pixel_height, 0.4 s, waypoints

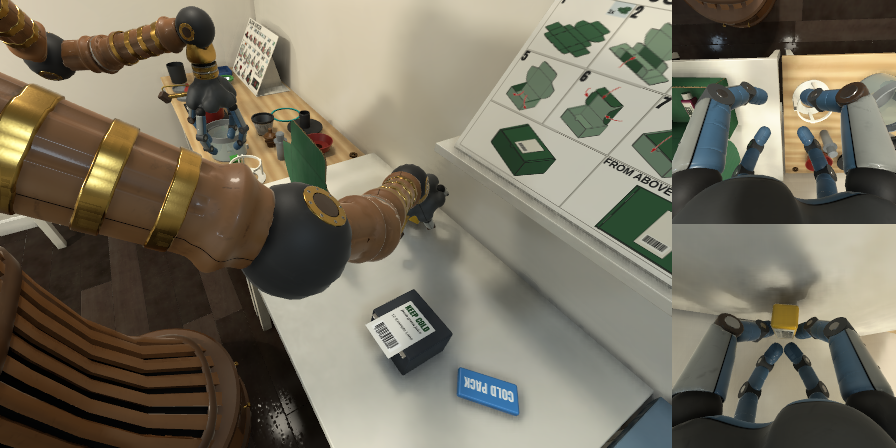R 271 591 701, 39 70 60, -32 -51 80, 23, tips 0 -29 178, 28 5 177, 0 14 171, -15 0 171. L -310 475 821, 0 100 0, -96 0 29, 70, tips 0 45 179, 45 0 179, 0 -45 179, -44 0 179. Base. Camera 651, 2 70 72, 100 -3 0

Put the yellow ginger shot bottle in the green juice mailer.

R406222098501514508485t500510495i486486493m500500500r500500500 L221140177500500500500t500500500i500501500m500500499r500501500 B500500500
